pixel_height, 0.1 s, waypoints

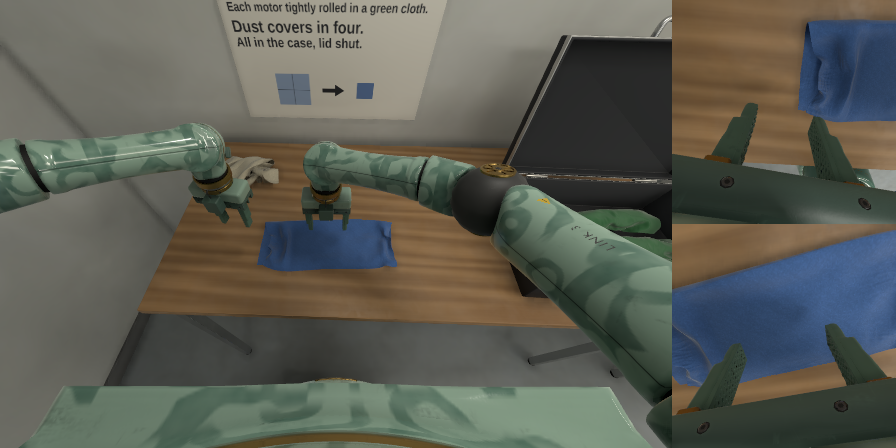R -21 543 386, 0 100 0, 100 0 -1, 77. L -239 489 363, 0 100 -1, 98 0 -19, 50. Base. Head 0 54. Camera 626, 0 81 58, 100 0 0

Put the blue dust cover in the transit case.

R327228061501500501500 L235218137500500500500 B500500500
